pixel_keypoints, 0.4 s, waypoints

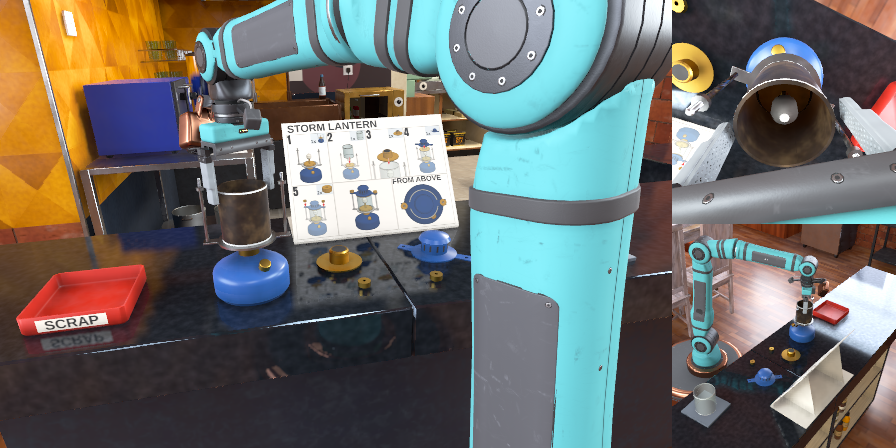R -168 -62 787, 3 93 36, -70 28 -66, 108. Camera 1224, -3 -93 -36

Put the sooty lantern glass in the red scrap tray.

R398360507
